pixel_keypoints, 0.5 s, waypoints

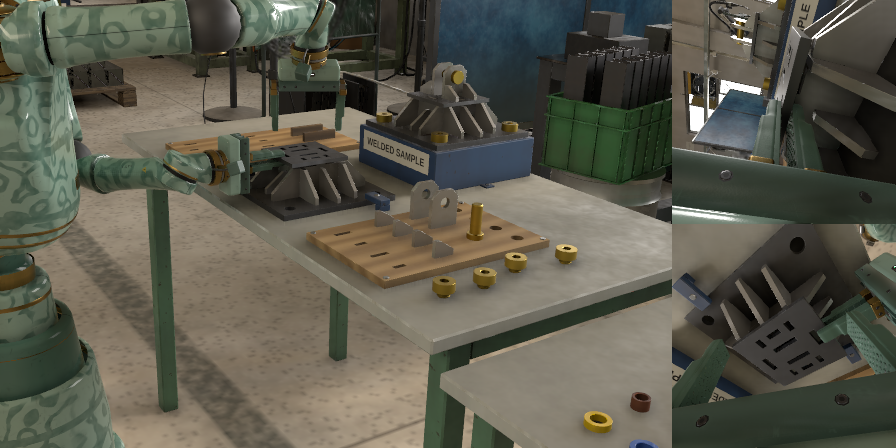R -55 -192 1607, -5 86 50, -99 2 -14, 110. L -118 -132 1692, 84 -17 51, -2 94 35, 8. Base. Camera 1376, 2 -94 -35

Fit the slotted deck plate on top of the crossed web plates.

R472259500 L392411503446406502446392504 B500500500
